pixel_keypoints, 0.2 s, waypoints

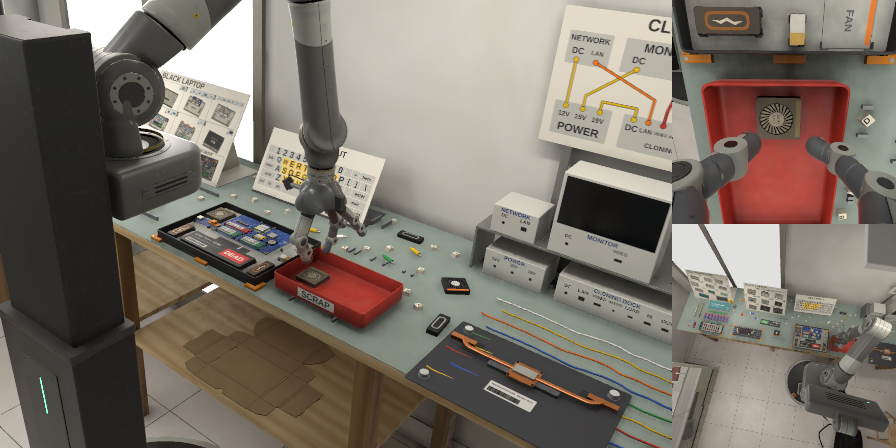R -42 58 1400, -5 89 45, 64 -31 70, 42, tips 0 -34 176, 30 125 157, 0 32 178, -30 124 157. Base. Camera 768, 6 -89 -45

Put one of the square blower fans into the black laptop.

R508463499493538506515532493t500501500i500500500m500501500r500500500 B500500500
